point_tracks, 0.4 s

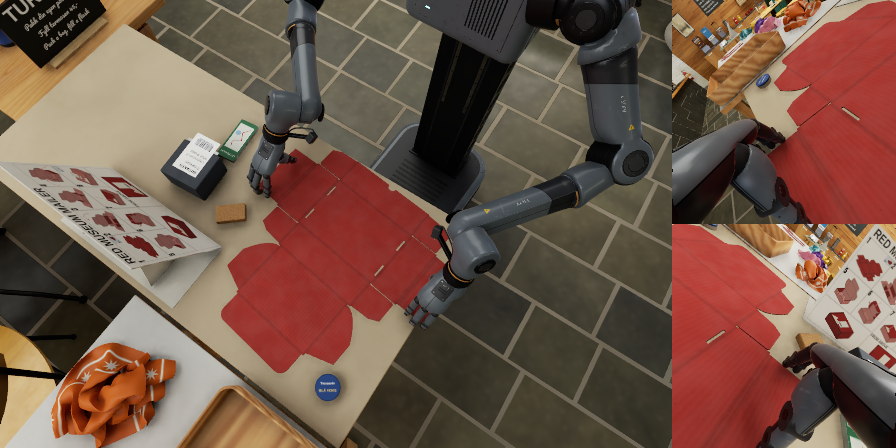R -156 -131 1123, 12 26 96, -65 75 -12, 96, tips 17 -13 122, 29 106 123, 6 111 123, -18 107 121. L 220 174 992, 12 26 96, 65 -75 12, 96, tips 17 13 122, 29 -107 123, 6 -111 123, -18 -107 121. Base. Camera 1821, -4 -35 -93
0: (264.8, 156.6, 1.008)
1: (291.5, 159.0, 1.130)
2: (263.1, 190.5, 1.117)
3: (0.017, -0.013, 0.122)
4: (0.029, 0.106, 0.123)
5: (0.006, 0.111, 0.123)
6: (-0.018, 0.107, 0.121)
10: (431.8, 290.4, 0.877)
11: (441.6, 277.1, 0.999)
12: (411.3, 314.2, 0.986)
13: (0.017, 0.013, 0.122)
14: (0.029, -0.107, 0.123)
15: (0.006, -0.111, 0.123)
16: (-0.018, -0.107, 0.121)
base: (0.000, 0.000, 0.000)

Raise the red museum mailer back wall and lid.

0: (280.2, 140.1, 1.027)
1: (304.1, 142.7, 1.149)
2: (278.5, 175.3, 1.136)
4: (0.029, 0.106, 0.124)
5: (0.006, 0.104, 0.125)
10: (455.7, 256.9, 0.905)
11: (461.1, 245.9, 1.027)
12: (434.6, 283.8, 1.013)
14: (0.029, -0.106, 0.123)
15: (0.006, -0.105, 0.125)
